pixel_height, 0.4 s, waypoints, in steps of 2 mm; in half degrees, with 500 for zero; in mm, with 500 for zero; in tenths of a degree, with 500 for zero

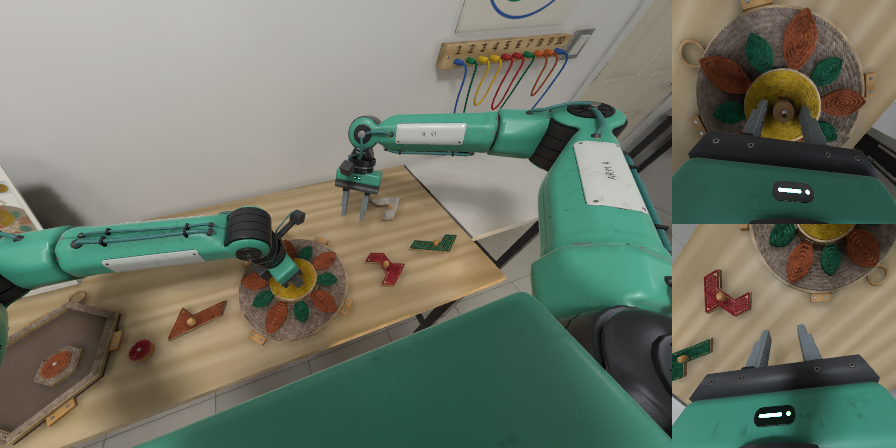R 48 445 431, -11 94 -33, -96 -1 30, 40. L -108 500 271, 18 97 15, 65 0 -76, 48. Base. Camera 1343, 0 75 66, 100 0 0

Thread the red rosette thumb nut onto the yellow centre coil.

R352212449 L285267436499481500500 B500500500
